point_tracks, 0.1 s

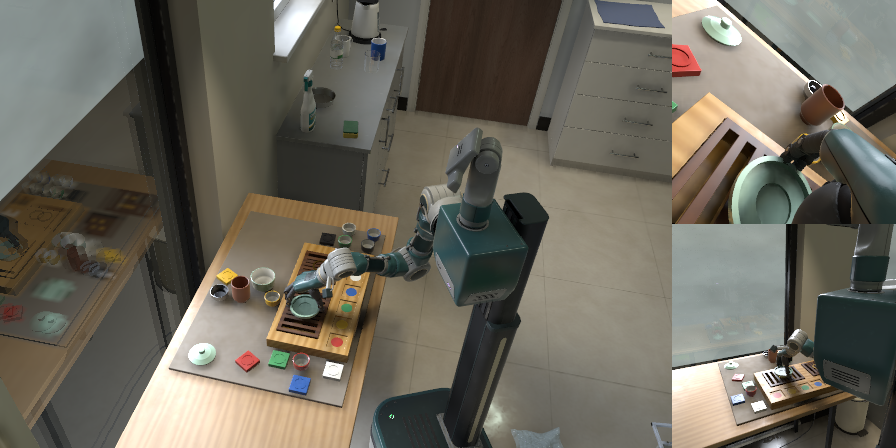R -95 249 1928, -4 75 67, -97 -17 14, 86, tips 15 -5 125, 24 96 126, 7 96 125, -10 43 56, -22 42 51. Base. Camera 1538, 4 -75 -66
0: (304.5, 277.1, 1.848)
1: (320.9, 307.1, 1.920)
2: (287.6, 300.5, 1.935)
3: (0.015, -0.005, 0.125)
4: (0.024, 0.096, 0.126)
5: (0.007, 0.096, 0.125)
6: (-0.010, 0.043, 0.056)
7: (-0.022, 0.042, 0.051)
base: (0.000, 0.000, 0.000)

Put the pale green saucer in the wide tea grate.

0: (304.5, 278.3, 1.852)
1: (318.6, 307.8, 1.925)
2: (289.9, 302.1, 1.938)
3: (0.016, 0.023, 0.127)
4: (0.023, 0.082, 0.127)
5: (0.006, 0.081, 0.125)
6: (-0.011, 0.043, 0.055)
7: (-0.021, 0.041, 0.051)
